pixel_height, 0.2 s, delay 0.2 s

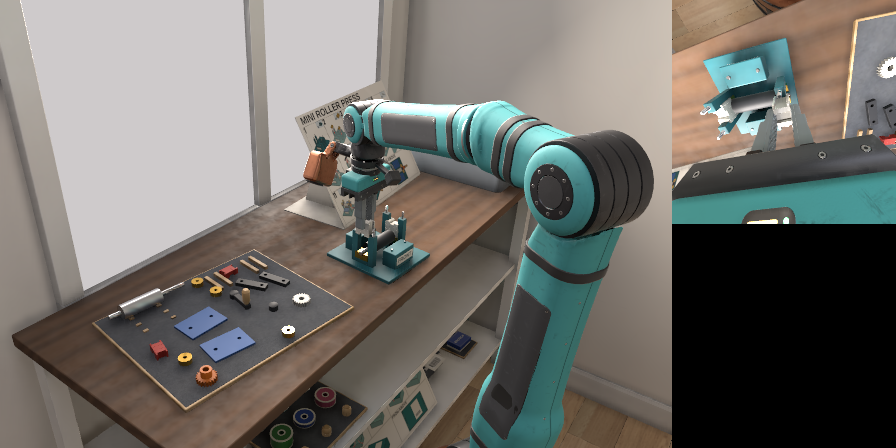R 72 622 1172, 1 100 0, -65 0 -76, 20. Camera 740, 1 47 88, 100 -2 0

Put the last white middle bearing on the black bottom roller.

R363235080500500500480
